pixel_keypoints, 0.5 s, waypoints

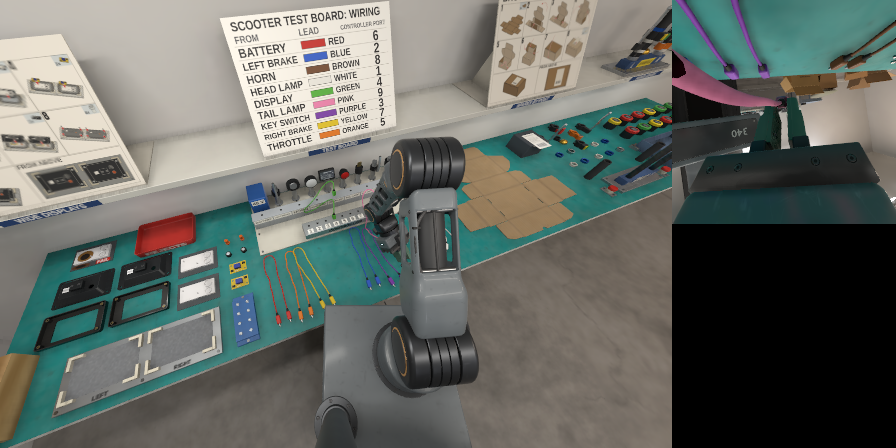R 227 112 754, 49 84 23, 75 -54 38, 12. Base. Head 0 55. Camera 1559, 0 -57 -82

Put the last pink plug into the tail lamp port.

R562427279558480379563475374 B500500500 E499500
